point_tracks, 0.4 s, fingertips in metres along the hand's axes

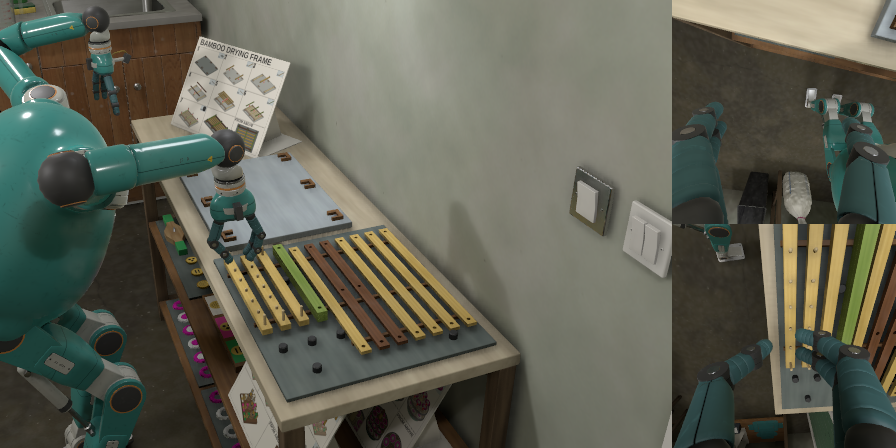R -197 61 1579, 4 86 50, 91 -24 33, 25, tips 0 -21 146, 12 20 147, -12 20 147. L -648 -346 2216, 0 87 49, 52 42 -75, 126, tips 0 75 145, 12 -74 147, -12 -74 147. Base. Camera 958, 0 -88 -48
0: (231.3, 200.9, 1.519)
1: (227.0, 255.6, 1.572)
2: (248.0, 250.1, 1.587)
3 thumb: (0.000, -0.021, 0.146)
4 index: (0.012, 0.020, 0.147)
5 middle: (-0.012, 0.020, 0.147)
10: (101.0, 60.0, 2.158)
11: (115.0, 109.1, 2.162)
12: (99.4, 93.7, 2.271)
13 thumb: (0.000, 0.075, 0.145)
14 index: (0.012, -0.074, 0.147)
15 middle: (-0.012, -0.074, 0.147)
base: (0.000, 0.000, 0.000)

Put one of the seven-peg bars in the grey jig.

0: (231.0, 201.0, 1.518)
1: (226.7, 255.7, 1.571)
2: (247.9, 250.2, 1.586)
3 thumb: (0.000, -0.022, 0.146)
4 index: (0.012, 0.021, 0.147)
5 middle: (-0.012, 0.021, 0.147)
10: (100.8, 60.0, 2.157)
11: (114.8, 109.0, 2.161)
12: (99.2, 93.7, 2.270)
base: (0.030, 0.034, -0.011)
